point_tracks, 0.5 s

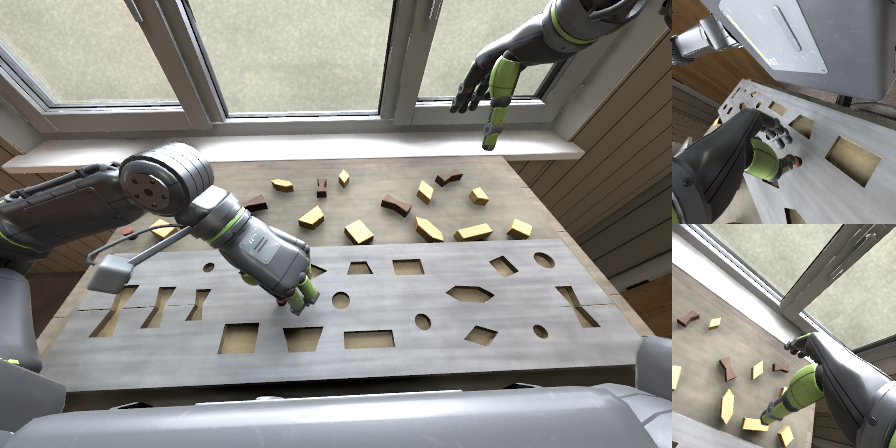R 218 -163 358, 0 63 78, -4 -78 63, 96, tips 15 -12 123, 21 106 124, 4 106 125, -13 107 122, -28 104 102. L -75 116 350, 7 64 76, -91 -27 31, 15, tips 15 -34 123, 24 -64 125, 6 -64 125, -10 -40 64, -22 -39 59. Base. Head -2 51. Camera 425, 0 -63 -78
0: (519.6, 21.4, 0.265)
1: (488.5, 141.0, 0.322)
2: (457.5, 104.9, 0.395)
3: (0.015, -0.012, 0.123)
4: (0.021, 0.106, 0.124)
5: (0.004, 0.106, 0.125)
6: (-0.013, 0.107, 0.122)
7: (-0.028, 0.104, 0.102)
10: (262.5, 256.4, 0.258)
11: (277.3, 292.8, 0.356)
12: (296.4, 301.3, 0.345)
13: (0.015, -0.034, 0.123)
14: (0.024, -0.064, 0.125)
15: (0.006, -0.064, 0.125)
16: (-0.010, -0.040, 0.064)
17: (-0.022, -0.039, 0.059)
base: (0.000, 0.000, 0.000)
head: (-0.041, 0.893)

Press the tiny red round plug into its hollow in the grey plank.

0: (520.5, 22.4, 0.265)
1: (489.3, 141.6, 0.322)
2: (458.2, 105.5, 0.395)
10: (263.1, 260.9, 0.267)
11: (272.1, 293.2, 0.367)
12: (301.6, 306.6, 0.349)
13: (0.016, -0.014, 0.125)
14: (0.024, -0.071, 0.125)
15: (0.006, -0.071, 0.125)
16: (-0.010, -0.040, 0.065)
17: (-0.021, -0.039, 0.059)
